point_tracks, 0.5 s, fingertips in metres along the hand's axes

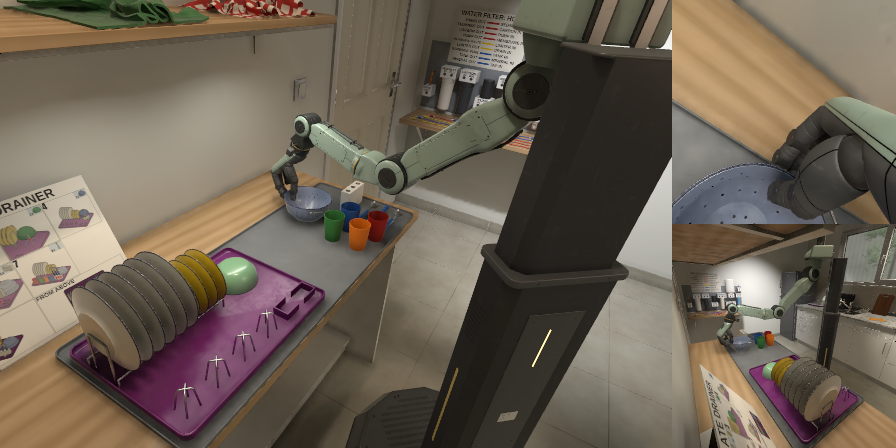R -158 -97 1425, 18 91 37, -83 -6 56, 0, tips 20 45 149, 31 64 150, 8 64 149, -13 48 80. Base. Camera 726, 9 -85 -52
0: (281.2, 160.9, 1.381)
1: (291.3, 194.8, 1.420)
2: (286.9, 194.6, 1.431)
3 thumb: (0.020, 0.045, 0.149)
4 index: (0.031, 0.064, 0.150)
5 middle: (0.008, 0.064, 0.149)
6 ring: (-0.013, 0.048, 0.080)
base: (0.000, 0.000, 0.000)

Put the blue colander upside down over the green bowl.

0: (281.7, 157.4, 1.374)
1: (291.4, 191.5, 1.413)
2: (286.9, 191.3, 1.424)
3 thumb: (0.023, 0.072, 0.137)
4 index: (0.028, 0.051, 0.144)
5 middle: (0.007, 0.052, 0.143)
6 ring: (-0.013, 0.049, 0.074)
